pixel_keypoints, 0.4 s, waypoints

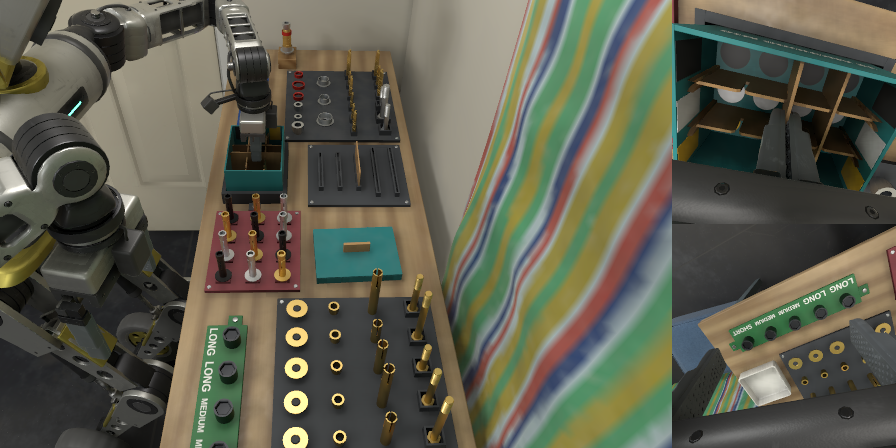R -240 88 604, -4 69 72, 17 -71 68, 110. L -167 -147 1129, -6 69 72, -4 -72 69, 1. Base. Camera 777, 4 -69 -72

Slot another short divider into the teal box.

R258507500 L418331510421399507421405511 B499500500
